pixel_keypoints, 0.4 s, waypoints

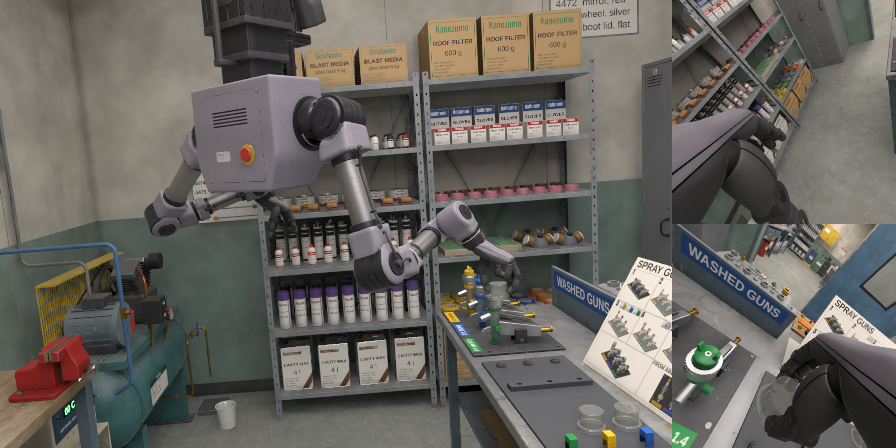R 428 169 1435, 8 99 12, 100 -7 -6, 37, tips 14 19 124, 23 71 125, 5 71 125, -12 43 56, -28 40 51. L -190 28 1922, 8 99 13, -63 15 -76, 96, tips 15 12 123, 26 -105 124, 5 -106 125, -16 -106 122, -40 -102 103. Base. Camera 583, -8 -99 -13

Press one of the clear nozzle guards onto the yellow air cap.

R644501597639563592653561601t503527493i499487497m500486495r500499501l500500500 L442460500434514500457506500 B500500500
